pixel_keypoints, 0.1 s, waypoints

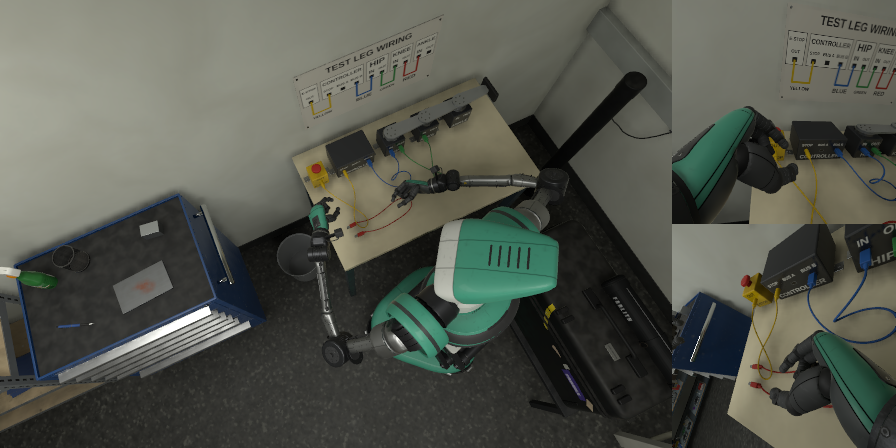R 235 -86 1618, -69 72 10, -50 -57 66, 12, tips 15 27 125, 15 66 125, 6 43 74, -10 40 66, -21 40 59. L -7 -69 1520, 52 -38 77, 58 81 2, 13, tips 15 -27 124, 15 -67 125, 6 -43 74, -10 -40 66, -22 -39 60. Base. Camera 1620, -6 -31 -95

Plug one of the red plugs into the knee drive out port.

R560460500549505509542496514t500500500i500500500m500500500r500500500l500500500 L479489500501478500494463500t499500500i500500500m500500500r500500500l500500500 B500500500
